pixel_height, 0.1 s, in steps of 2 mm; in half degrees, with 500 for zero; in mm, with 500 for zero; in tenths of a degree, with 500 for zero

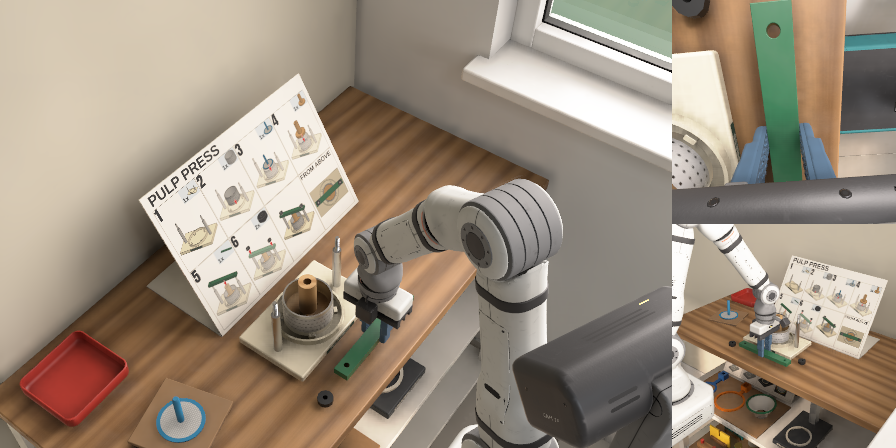R 79 1224 851, 0 100 0, 81 -1 -58, 28. Base. Camera 2061, 1 74 67, 100 -1 0

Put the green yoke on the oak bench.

R374335410500500500491 B500500500
